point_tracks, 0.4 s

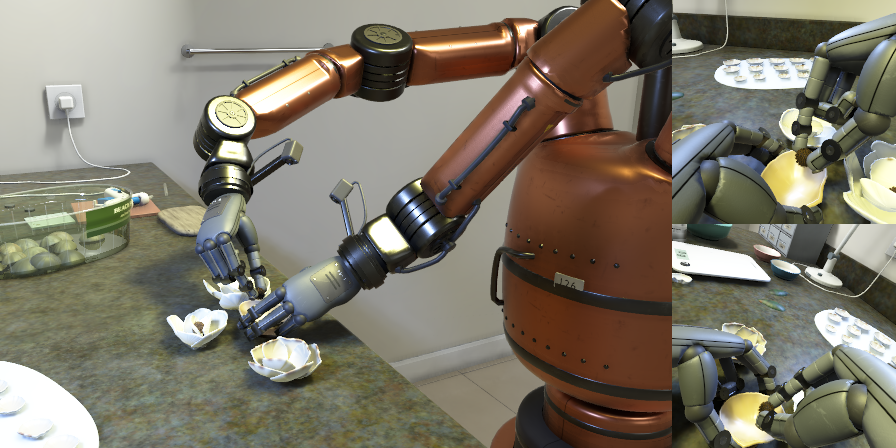R -94 72 726, 43 90 7, -39 25 -88, 1, tips 13 29 105, 13 48 106, 5 37 56, -9 35 50. L -81 107 731, -63 51 59, 53 -28 80, 42, tips 13 -13 105, 19 -70 106, 5 -66 105, -8 -34 54. Camera 328, 0 -96 -28
0: (206.6, 191.5, 0.718)
1: (257.8, 283.0, 0.736)
2: (248.6, 289.2, 0.717)
3: (0.013, 0.029, 0.105)
4: (0.013, 0.048, 0.106)
5: (0.005, 0.037, 0.056)
6: (-0.009, 0.035, 0.050)
10: (329.8, 267.4, 0.661)
11: (280.9, 305.5, 0.756)
12: (247.8, 326.7, 0.707)
13: (0.013, -0.013, 0.105)
14: (0.019, -0.070, 0.106)
15: (0.005, -0.066, 0.105)
16: (-0.008, -0.034, 0.054)

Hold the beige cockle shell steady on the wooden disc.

0: (218.1, 214.0, 0.719)
1: (268.8, 305.1, 0.736)
2: (260.2, 311.5, 0.718)
3: (0.014, 0.035, 0.103)
4: (0.014, 0.042, 0.104)
10: (329.9, 267.4, 0.660)
11: (280.5, 305.8, 0.755)
12: (248.3, 326.4, 0.707)
14: (0.020, -0.069, 0.106)
